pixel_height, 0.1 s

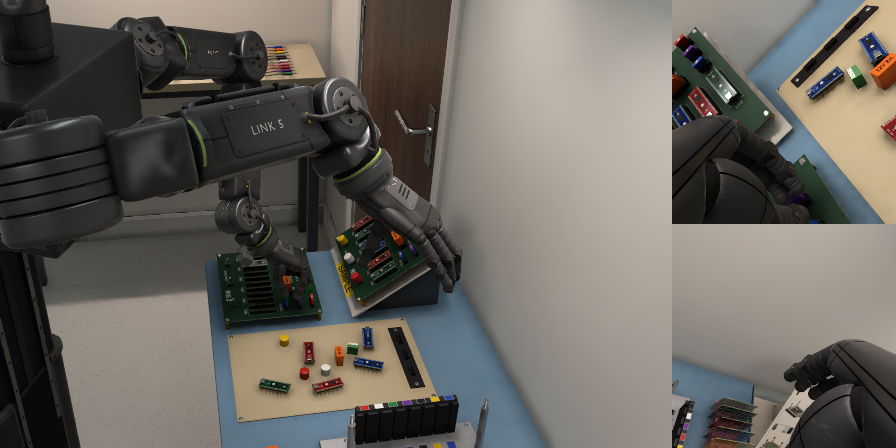R 96 517 727, 0 100 0, 97 0 -24, 81, tips 13 -10 103, 18 89 104, 3 90 105, -11 90 102, -24 88 86. L -59 954 1245, 0 100 0, -99 0 -14, 7, tips 13 -30 105, 20 -49 105, 6 -49 105, -9 -34 52, -18 -33 47. Base. Camera 1020, 2 54 84, 100 -3 0

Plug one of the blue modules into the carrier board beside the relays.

R406266502500500500500 L311300075500551500525t500515500i500485500m500485500r500500502l500500501 B500500500
